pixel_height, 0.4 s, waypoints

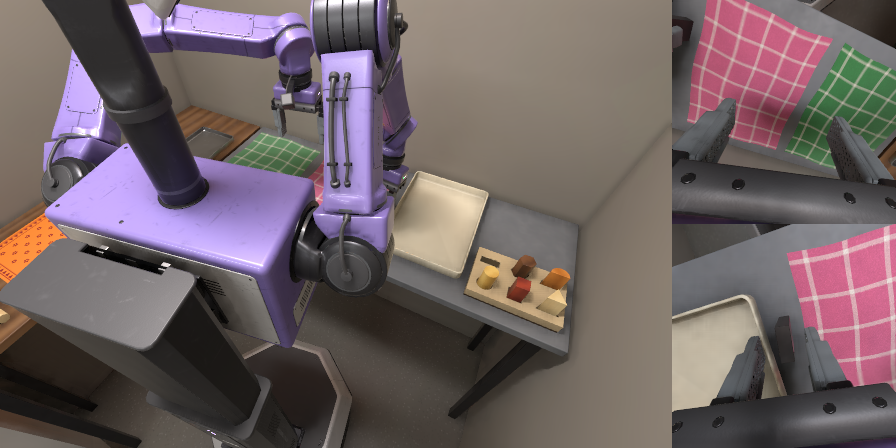R 94 607 582, -12 98 -17, -82 0 57, 43. L -91 460 687, 0 100 0, -96 0 30, 94. Base. Camera 693, -2 76 65, 100 2 0

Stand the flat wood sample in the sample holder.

R375214051500503500500 L302133233 B500500500
